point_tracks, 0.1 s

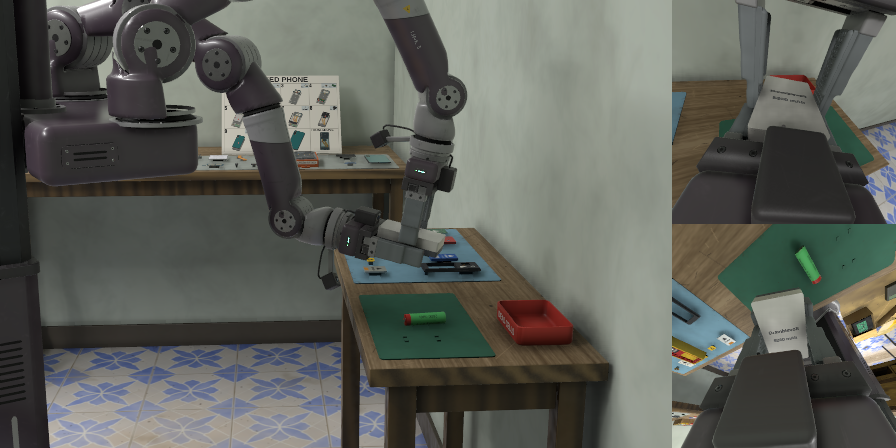R 124 12 1436, -18 95 27, -30 21 -93, 57. L 135 45 1440, 93 25 -25, -30 21 -93, 61. Base. Camera 467, 0 -97 -22
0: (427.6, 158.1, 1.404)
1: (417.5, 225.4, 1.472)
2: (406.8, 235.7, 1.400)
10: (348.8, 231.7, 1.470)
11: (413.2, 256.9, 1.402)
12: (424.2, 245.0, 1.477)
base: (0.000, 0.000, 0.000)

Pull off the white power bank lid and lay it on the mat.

0: (428.1, 155.7, 1.403)
1: (417.2, 223.8, 1.466)
2: (408.0, 232.7, 1.404)
10: (348.9, 231.7, 1.469)
11: (414.1, 256.2, 1.406)
12: (423.7, 245.7, 1.473)
